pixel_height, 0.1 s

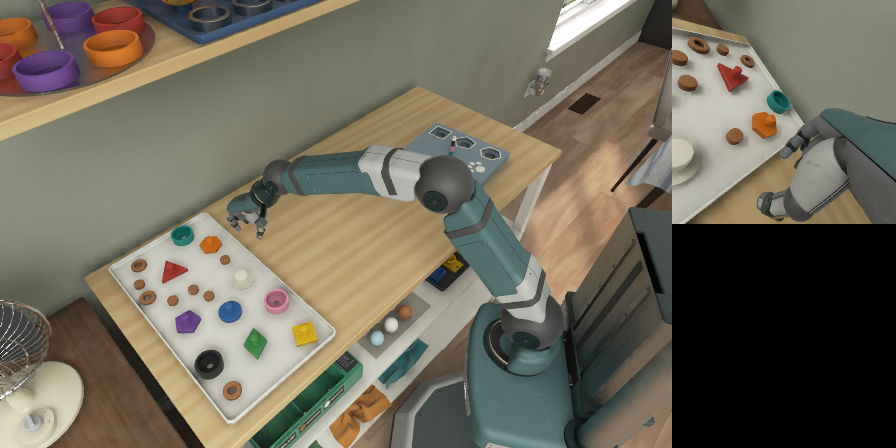R -233 820 769, 1 100 2, -90 0 43, 31, tips 14 15 124, 15 78 125, 6 44 74. Base. Camera 898, -1 72 69, 100 2 0

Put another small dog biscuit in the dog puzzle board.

R228239071498496501501t500500500i500500500m500500499 B500500500
